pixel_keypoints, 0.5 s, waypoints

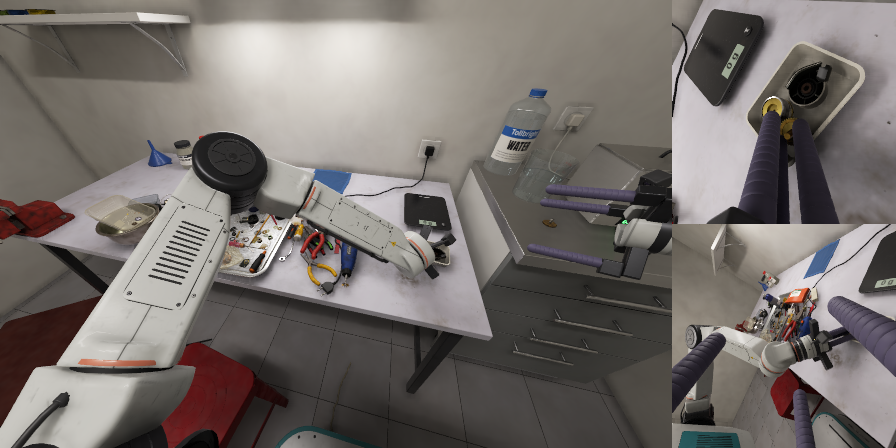R 391 -18 417, -74 -22 63, 66 -38 64, 116. L 271 87 715, 44 8 89, 53 78 -33, 17. Camera 1312, 0 -76 -65

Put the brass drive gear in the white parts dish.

R812507497705506498709467498 L579535445587541453580527454
